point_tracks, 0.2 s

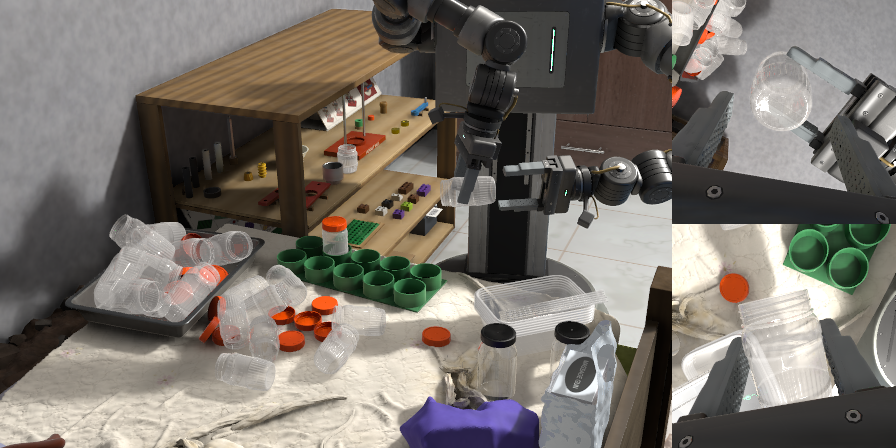R 239 -64 1598, -21 88 42, -6 -44 90, 54. L 329 -68 1601, -100 7 -3, -3 -73 -68, 76. Base. Camera 923, -5 -90 -44
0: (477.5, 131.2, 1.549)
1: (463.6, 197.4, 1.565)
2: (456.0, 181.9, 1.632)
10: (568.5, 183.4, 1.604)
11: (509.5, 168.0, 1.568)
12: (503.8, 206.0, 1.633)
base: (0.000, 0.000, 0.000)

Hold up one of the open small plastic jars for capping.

0: (480.4, 130.8, 1.547)
1: (466.1, 195.9, 1.568)
2: (459.3, 182.5, 1.626)
10: (565.0, 184.1, 1.605)
11: (505.9, 168.7, 1.569)
12: (500.4, 206.7, 1.634)
